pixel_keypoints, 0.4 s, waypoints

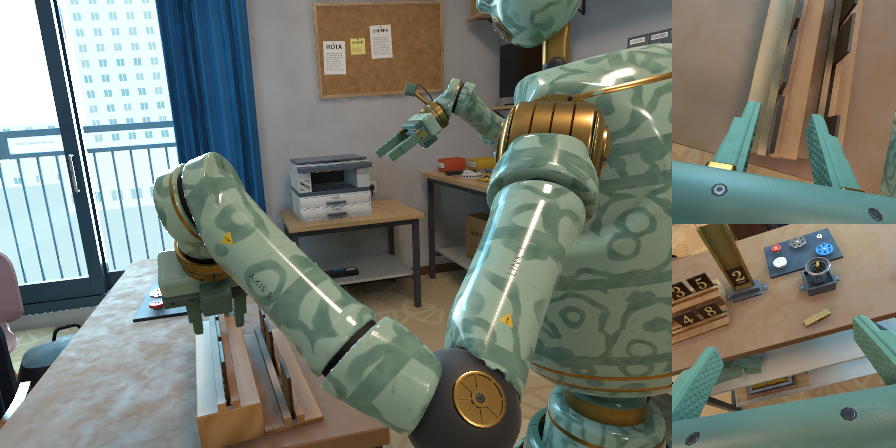R 119 -164 1056, -79 61 1, -14 -20 97, 110. L -150 122 582, -12 69 71, 95 -13 28, 40. Base. Camera 394, -7 -97 -22

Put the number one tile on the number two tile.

R591346500 L379607519404681513367692519 B500500500
